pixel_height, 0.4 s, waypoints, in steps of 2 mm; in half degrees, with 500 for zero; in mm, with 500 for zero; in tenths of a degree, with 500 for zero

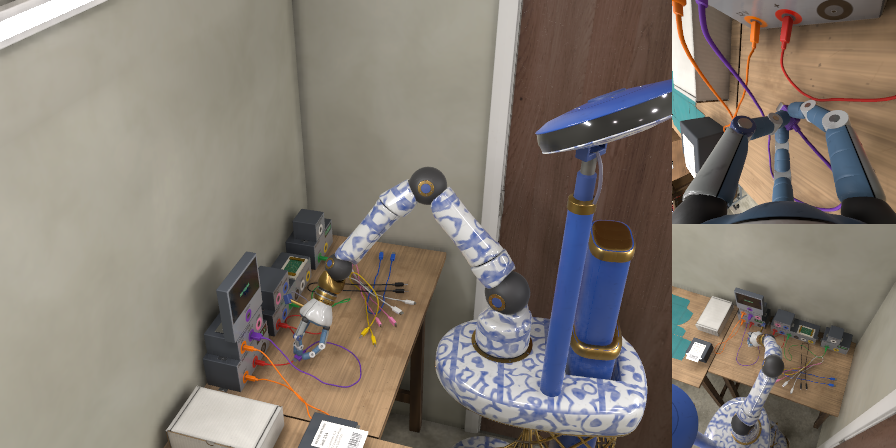R -153 1294 1395, -45 76 -48, 53 65 54, 6, tips 0 -1 144, 14 5 146, -16 6 146. Base. Camera 2189, -2 54 84, 100 4 0

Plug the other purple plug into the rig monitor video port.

R299348443506552490494t500511493i478491487m520491488 B500500500
